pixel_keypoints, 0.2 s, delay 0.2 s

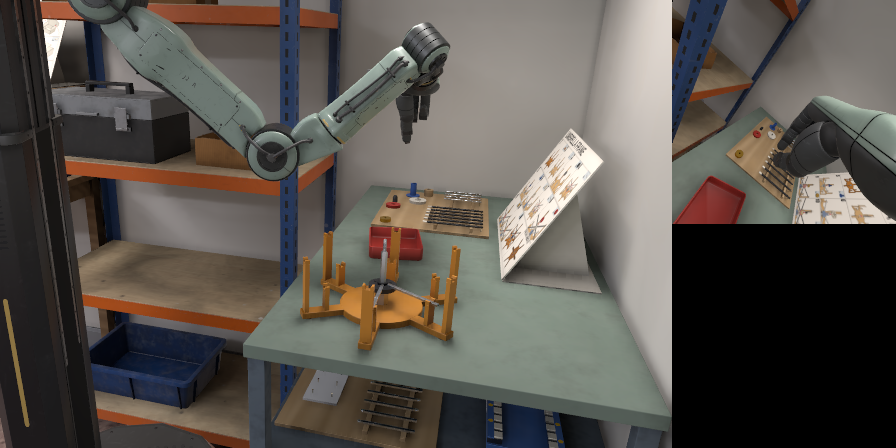R 159 -205 1253, 2 82 57, 8 -57 82, 0, tips 19 43 148, 22 70 151, 8 53 90, -13 48 80. Base. Camera 470, 3 -95 -32

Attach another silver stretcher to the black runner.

R572286499569366499569360499t500500501i500500500m500500500r500500501 B547504594
